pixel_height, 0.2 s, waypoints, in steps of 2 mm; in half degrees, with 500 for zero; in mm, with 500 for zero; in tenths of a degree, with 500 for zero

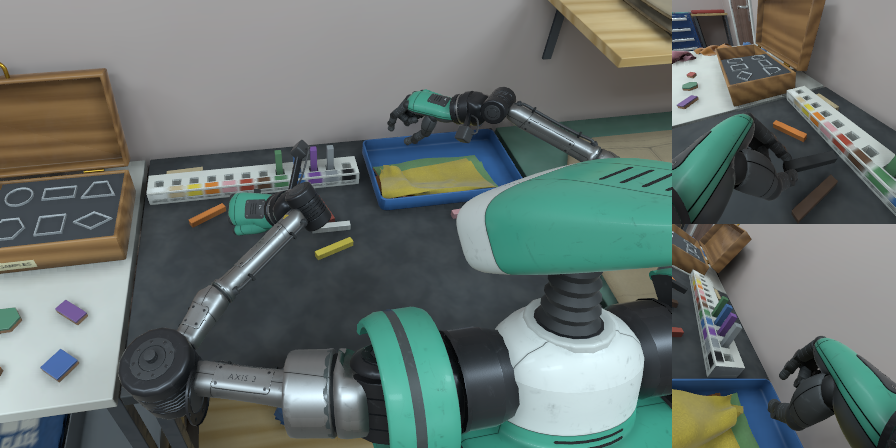R 145 689 949, -41 88 24, -77 -48 43, 17, tips 15 24 124, 15 69 126, 6 43 74, -10 40 66, -21 39 59. L -159 736 751, -8 80 60, 100 10 1, 3, tips 15 -32 125, 16 -57 126, 7 -45 64, -10 -42 57, -22 -41 52. Base. Camera 1593, 1 72 70, 100 -1 0

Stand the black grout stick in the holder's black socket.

R400132452t501501499i500500500m500500500r501500500l500500500 L255206432498512507497t500492498i501509497m500500500r500500501l500500500 B500500500
